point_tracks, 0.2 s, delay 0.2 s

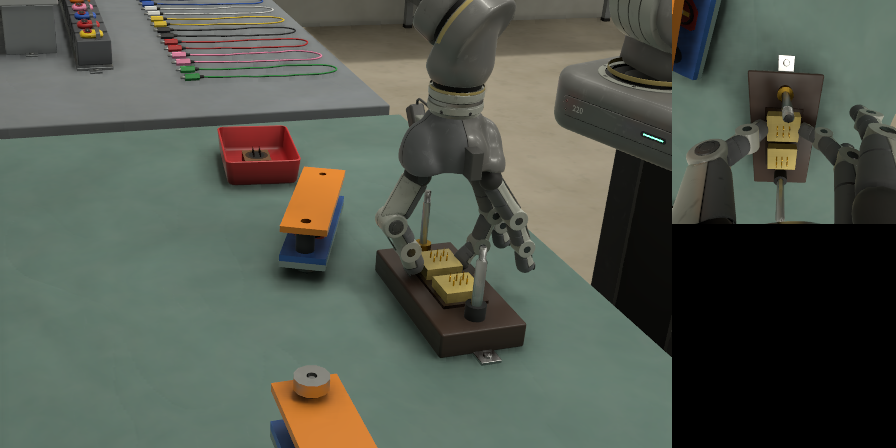R 120 34 1092, -4 89 45, 95 -11 29, 38, tips 0 -33 175, 30 95 176, 0 29 177, -30 94 177. Camera 552, 5 -90 -43
0: (449.0, 156.5, 1.038)
1: (415.9, 255.7, 1.083)
2: (462.4, 249.9, 1.100)
3: (0.000, -0.033, 0.175)
4: (0.030, 0.095, 0.176)
5: (0.000, 0.029, 0.177)
6: (-0.030, 0.094, 0.177)

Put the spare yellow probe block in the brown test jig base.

0: (448.9, 151.7, 1.036)
1: (422.0, 250.5, 1.084)
2: (456.6, 246.3, 1.096)
3: (0.000, -0.022, 0.172)
4: (0.030, 0.094, 0.177)
5: (0.000, 0.012, 0.172)
